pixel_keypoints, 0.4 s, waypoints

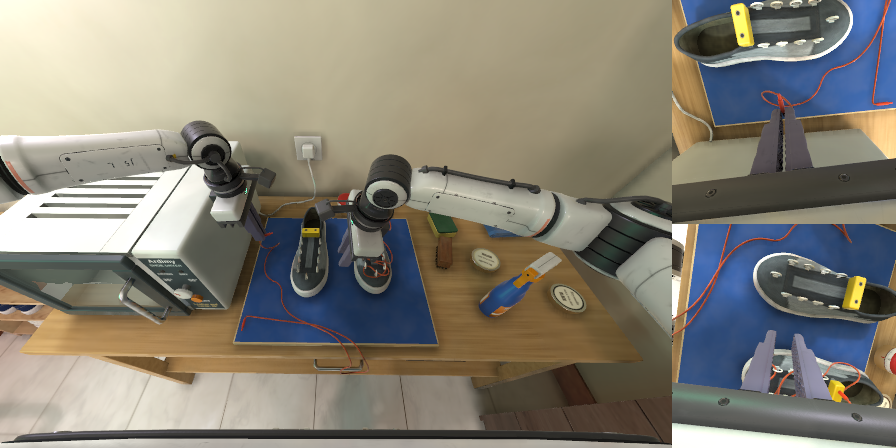R 20 75 553, -22 52 82, -5 -85 53, 22. L -191 25 588, 7 59 81, 0 81 -59, 4. Base. Head 0 49. Camera 609, 0 -66 -75

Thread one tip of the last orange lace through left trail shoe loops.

R476531497478565526475540512 L418508582436564529438557527 B500500500 E500500
